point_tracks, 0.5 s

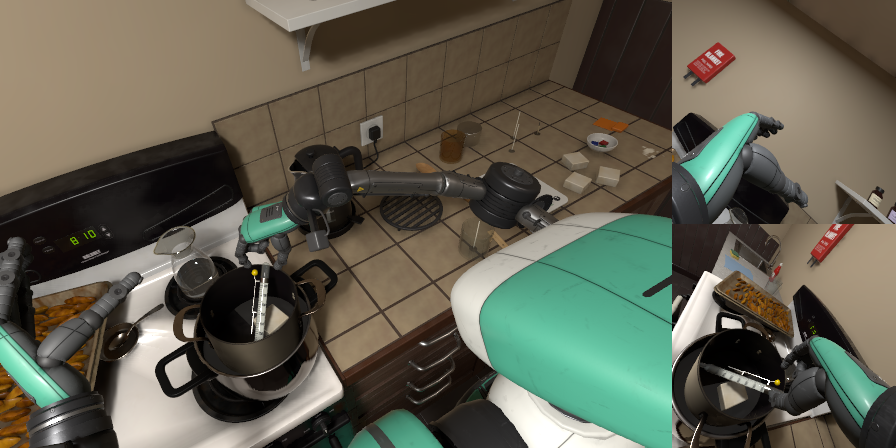R -134 71 705, -13 68 72, -99 -7 -11, 24, tips 15 20 125, 16 74 126, 6 44 74, -10 40 66, -22 40 59. L -279 46 414, 17 -82 54, 94 31 17, 96, tips 15 12 123, 21 -106 124, 4 -106 125, -13 -107 122, -28 -104 102. Camera 794, -10 -70 -71
0: (261.0, 216.0, 0.618)
1: (273.8, 262.6, 0.707)
2: (249.4, 261.2, 0.702)
3: (0.015, 0.020, 0.125)
4: (0.016, 0.074, 0.126)
5: (0.006, 0.044, 0.074)
6: (-0.010, 0.040, 0.066)
7: (-0.022, 0.040, 0.059)
10: (2.3, 383.1, 0.349)
11: (129.8, 281.2, 0.424)
12: (15.9, 249.5, 0.404)
13: (0.015, 0.012, 0.123)
14: (0.021, -0.106, 0.124)
15: (0.004, -0.106, 0.125)
16: (-0.013, -0.107, 0.122)
17: (-0.028, -0.104, 0.102)

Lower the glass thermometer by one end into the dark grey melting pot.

0: (288.5, 196.3, 0.570)
1: (298.7, 249.0, 0.659)
2: (272.6, 247.4, 0.654)
3: (0.015, 0.019, 0.125)
7: (-0.021, 0.039, 0.060)
10: (3.0, 382.7, 0.349)
11: (130.3, 280.9, 0.424)
12: (16.4, 249.2, 0.404)
